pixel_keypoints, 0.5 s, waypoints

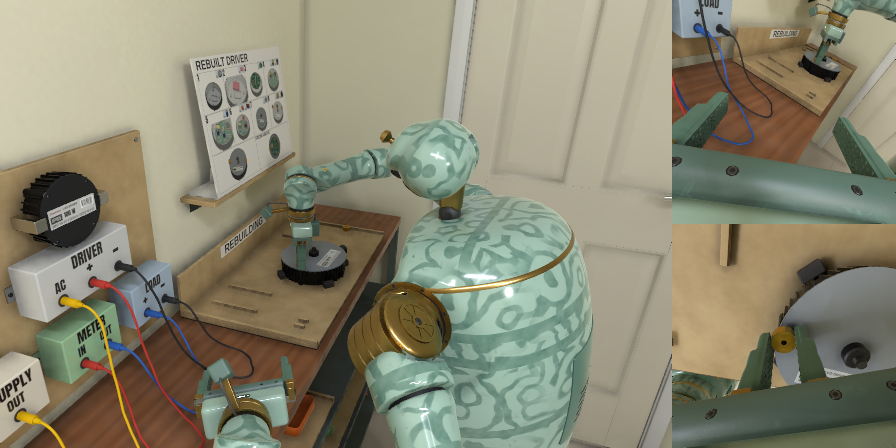R -89 97 1262, -2 91 40, -14 -40 90, 23. L -140 233 778, -16 -22 96, 98 -14 13, 110. Base. Camera 677, 3 -92 -40

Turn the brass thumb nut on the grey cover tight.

R464491499459557508470553491 B500500500
